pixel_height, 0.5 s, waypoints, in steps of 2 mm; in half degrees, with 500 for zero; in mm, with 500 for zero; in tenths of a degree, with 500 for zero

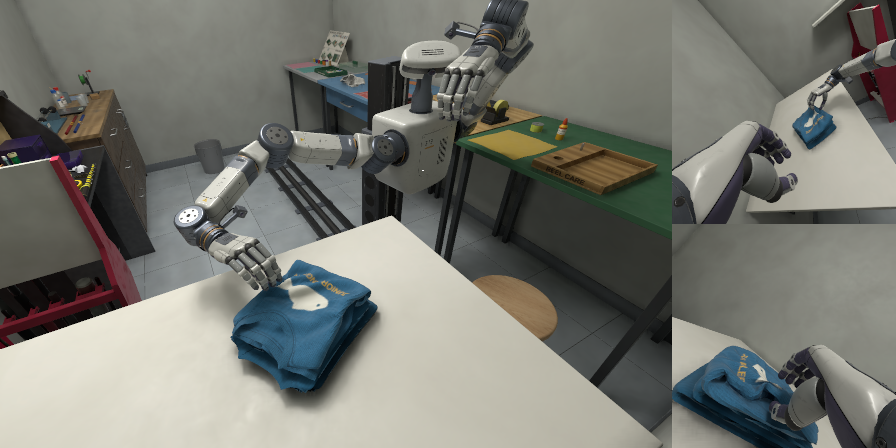R -157 471 469, 57 70 -43, 56 -71 -42, 34, tips 15 22 124, 21 72 125, 4 72 125, -13 72 121, -28 74 109. L 234 219 696, -17 97 -19, 68 25 69, 22, tips 15 -28 124, 21 -66 125, 4 -65 125, -13 -67 121, -28 -68 109. Base. Camera 1362, -3 58 81, 100 5 0

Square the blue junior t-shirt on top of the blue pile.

R258277446500515500503t499498500i500501500m500501500r500501500l501501500 L449113571500500500501t500501500i500499500m500500500r500500500l500501500 B500500500
